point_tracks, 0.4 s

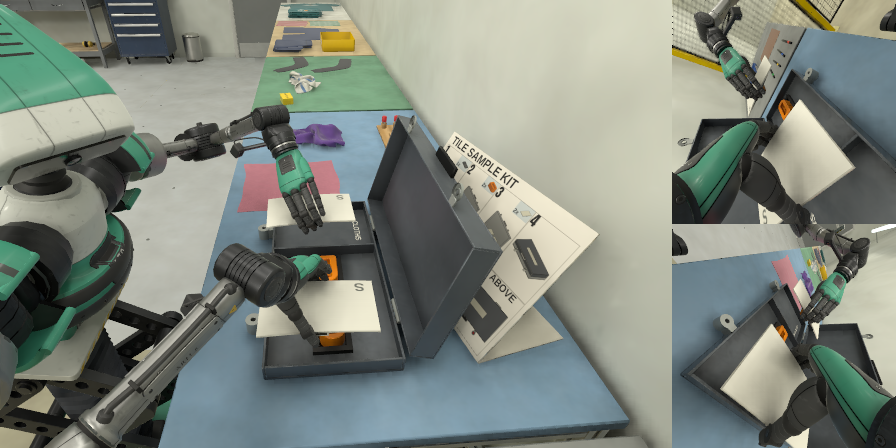R -39 141 647, 42 71 56, -9 -58 81, 96, tips 15 -13 122, 21 115 119, 4 107 125, -12 108 122, -28 104 103. L -64 -26 886, 42 72 55, -8 -58 81, 96, tips 16 16 120, 21 -110 121, 4 -103 126, -12 -105 122, -28 -101 104. Base. Camera 627, 0 -81 -58
0: (273.8, 260.8, 0.580)
1: (312.5, 337.9, 0.601)
2: (309.7, 283.9, 0.694)
3: (0.015, -0.013, 0.122)
4: (0.021, 0.115, 0.119)
5: (0.004, 0.107, 0.125)
6: (-0.012, 0.108, 0.122)
7: (-0.028, 0.104, 0.103)
10: (279.7, 168.9, 0.820)
11: (305.8, 197.9, 0.933)
12: (307.0, 226.5, 0.839)
13: (0.016, 0.016, 0.120)
14: (0.021, -0.110, 0.121)
15: (0.004, -0.103, 0.126)
16: (-0.012, -0.105, 0.122)
17: (-0.028, -0.101, 0.104)
base: (0.000, 0.000, 0.000)

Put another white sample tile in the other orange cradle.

0: (273.8, 259.3, 0.581)
1: (312.4, 335.7, 0.603)
2: (309.7, 283.3, 0.694)
3: (0.012, -0.007, 0.123)
4: (0.021, 0.113, 0.120)
5: (0.004, 0.099, 0.126)
6: (-0.012, 0.102, 0.123)
10: (279.8, 168.4, 0.822)
11: (305.8, 197.8, 0.934)
12: (307.0, 225.5, 0.842)
13: (0.013, 0.011, 0.122)
14: (0.021, -0.106, 0.122)
15: (0.004, -0.095, 0.126)
16: (-0.012, -0.100, 0.123)
17: (-0.028, -0.102, 0.103)
base: (0.000, -0.006, 0.000)
